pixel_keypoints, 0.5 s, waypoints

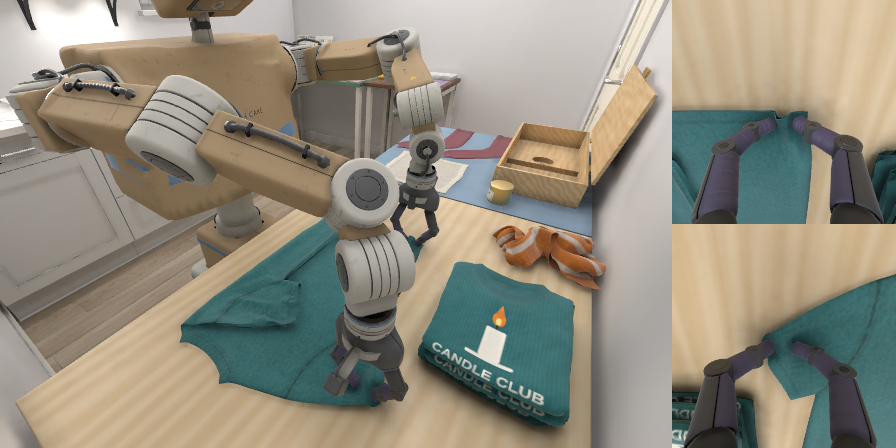R 42 236 452, 2 82 57, -82 -31 48, 18, tips 0 -19 144, 0 16 144. L 179 35 738, 1 82 57, 82 32 -47, 18, tips 0 18 144, 0 -17 144. Base. Camera 468, -1 -82 -57

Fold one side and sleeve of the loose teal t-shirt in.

R528664512530744520519732501t500519494i500476491 L577456507575523512567518500t500482494i500522492 B501500500
